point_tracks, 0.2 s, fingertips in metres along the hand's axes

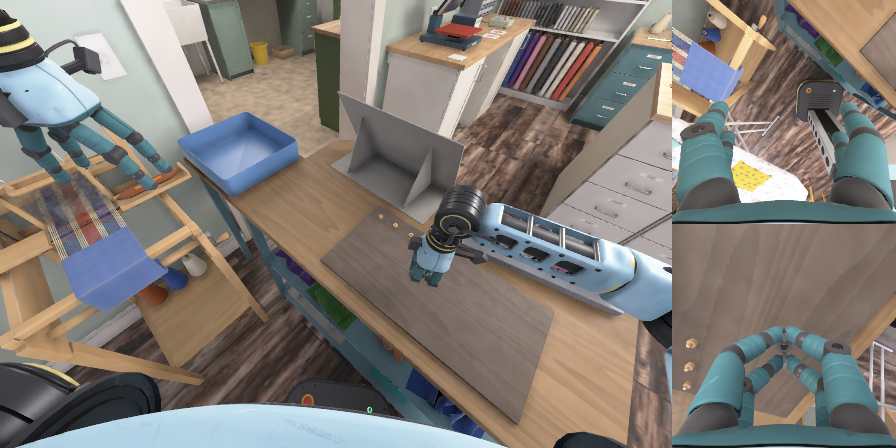R 203 117 555, 0 62 79, -29 75 -59, 0, tips 19 -6 130, 19 7 131, -19 7 131, -19 -6 131. L -325 -78 336, 0 62 78, 99 8 -7, 112, tips 19 66 131, 19 -66 131, -19 -66 131, -19 66 131. Base. Camera 578, 0 -62 -78
0: (437.5, 244.3, 0.461)
1: (420.2, 268.2, 0.561)
2: (419.5, 275.5, 0.549)
3 thumb: (0.019, -0.006, 0.130)
4 index: (0.019, 0.007, 0.131)
5 middle: (-0.019, 0.007, 0.131)
6 ring: (-0.019, -0.006, 0.131)
10: (23.5, 76.6, 0.242)
11: (153.6, 172.1, 0.332)
12: (68.9, 166.1, 0.341)
13 thumb: (0.019, 0.066, 0.131)
14 index: (0.019, -0.066, 0.131)
15 middle: (-0.019, -0.066, 0.131)
16 ring: (-0.019, 0.066, 0.131)
base: (0.000, 0.000, 0.000)

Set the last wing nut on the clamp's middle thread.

0: (477.4, 231.9, 0.460)
1: (452.9, 257.9, 0.561)
2: (453.9, 265.3, 0.548)
3 thumb: (0.019, 0.015, 0.117)
4 index: (0.019, -0.026, 0.106)
5 middle: (-0.019, -0.026, 0.106)
6 ring: (-0.019, 0.028, 0.105)
10: (23.4, 76.6, 0.242)
11: (153.6, 172.2, 0.332)
12: (68.8, 166.0, 0.340)
